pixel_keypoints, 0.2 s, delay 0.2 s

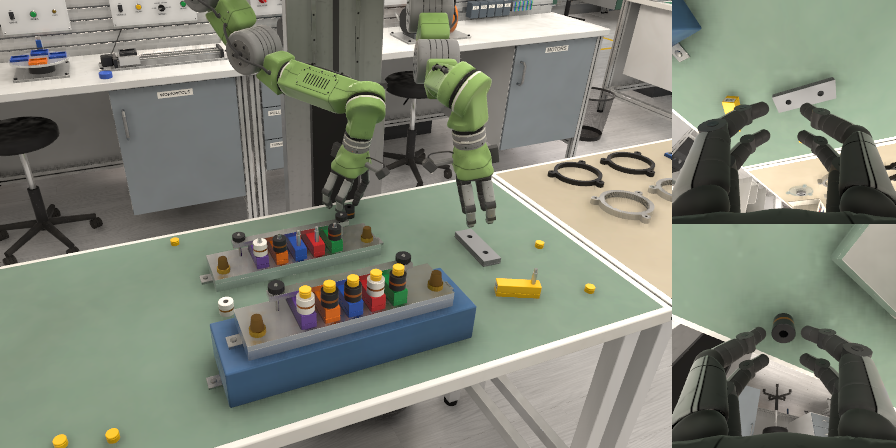R 16 -51 1327, -18 77 61, -56 43 -71, 38, tips 18 -27 147, 18 27 147, -18 27 147, -18 -27 147. L 276 -22 1127, 21 84 50, 2 -52 86, 34, tips 18 25 147, 18 -25 147, -18 -24 147, -18 25 147. Base. Camera 680, 0 -85 -52

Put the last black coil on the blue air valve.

R516403502512462500500475504t500500500i500500500m500500500r500501500 L633400500637470502642493498t500500499i500500500m500500500r500500500 B500500500
